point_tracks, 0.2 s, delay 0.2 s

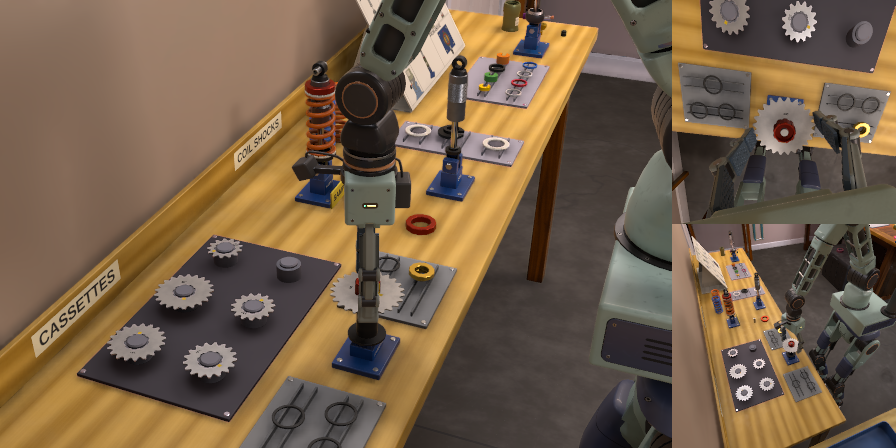R 41 82 1189, 0 85 53, 0 -53 85, 97. Base. Camera 806, 0 -85 -53
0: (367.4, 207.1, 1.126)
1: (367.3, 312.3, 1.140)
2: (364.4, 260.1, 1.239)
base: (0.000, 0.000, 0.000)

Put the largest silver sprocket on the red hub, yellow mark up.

0: (367.3, 212.2, 1.130)
1: (367.2, 315.8, 1.146)
2: (364.5, 265.5, 1.241)
